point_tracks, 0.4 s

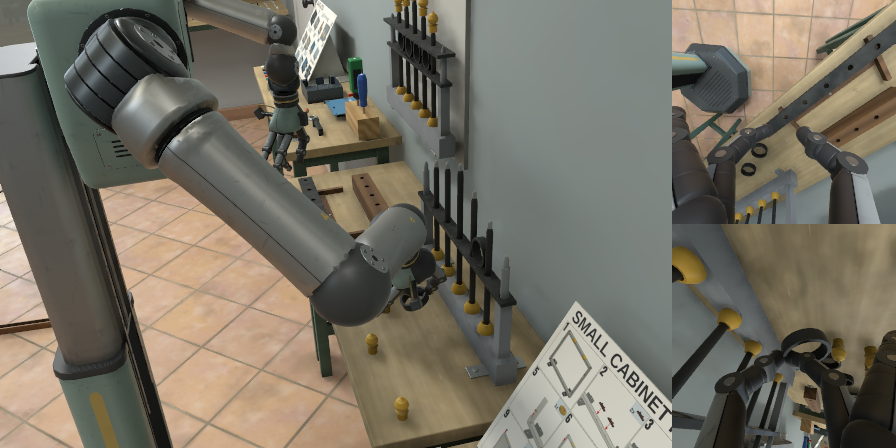R 175 131 1281, 35 51 79, -93 31 21, 0, tips 0 -8 144, 23 104 128, 0 7 145, -23 104 128. L -104 -154 1594, 8 87 48, 55 -44 71, 27, tips 0 24 145, 23 -102 129, 0 -22 147, -23 -102 129. Base. Camera 1618, -8 -87 -48
0: (408.0, 261.4, 1.186)
1: (428.4, 287.7, 1.279)
2: (418.8, 290.7, 1.283)
3: (0.000, -0.008, 0.144)
4: (0.023, 0.104, 0.128)
5: (0.000, 0.007, 0.145)
6: (-0.023, 0.104, 0.128)
10: (287.1, 113.8, 1.536)
11: (298.5, 156.8, 1.610)
12: (287.0, 164.0, 1.577)
13: (0.000, 0.024, 0.145)
14: (0.023, -0.102, 0.129)
15: (0.000, -0.022, 0.147)
16: (-0.023, -0.102, 0.129)
base: (0.000, 0.000, 0.000)

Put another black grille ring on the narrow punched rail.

0: (395.6, 249.8, 1.172)
1: (434.2, 261.9, 1.255)
2: (426.7, 268.3, 1.262)
3: (0.000, 0.019, 0.127)
5: (0.000, -0.033, 0.114)
10: (287.1, 113.8, 1.536)
11: (298.5, 156.7, 1.611)
12: (287.0, 164.0, 1.577)
14: (0.023, -0.103, 0.129)
15: (0.000, -0.021, 0.147)
